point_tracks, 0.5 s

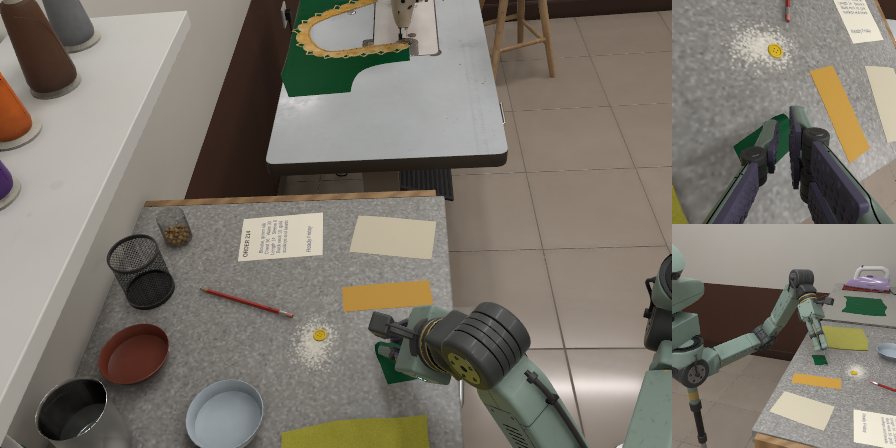R 77 167 894, -32 17 93, 32 -91 27, 9. Camera 1679, -11 -70 -70
0: (429.3, 343.5, 0.782)
1: (386.9, 352.8, 0.890)
2: (393.1, 332.7, 0.898)

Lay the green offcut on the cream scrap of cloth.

0: (417.8, 318.2, 0.794)
1: (390.3, 358.1, 0.891)
2: (391.0, 329.0, 0.910)
